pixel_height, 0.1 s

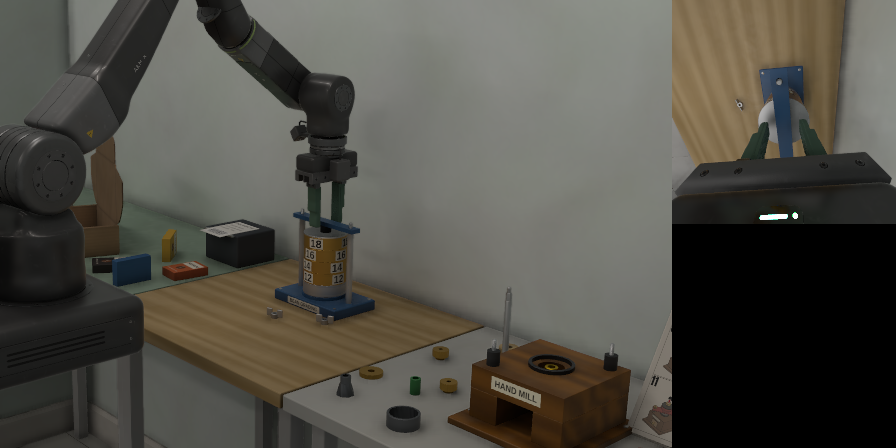R -6 494 1930, 0 100 0, 73 0 68, 43. Base. Camera 658, 1 25 97, 100 -3 0

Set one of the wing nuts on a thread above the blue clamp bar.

R325208183500501500500 B500500500
